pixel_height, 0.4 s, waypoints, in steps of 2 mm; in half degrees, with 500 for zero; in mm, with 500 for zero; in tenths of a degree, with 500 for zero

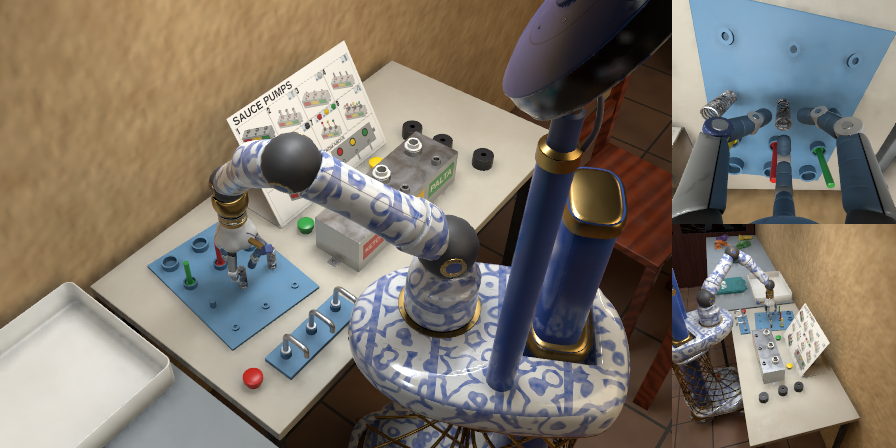R -227 1278 1103, 0 100 0, -92 -1 -38, 33, tips 0 -25 147, 22 13 146, -21 12 147. Base. Camera 2153, -1 72 69, 100 1 0

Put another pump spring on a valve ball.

R239268434500500500485t500508500i494497500m508495500 B500500500
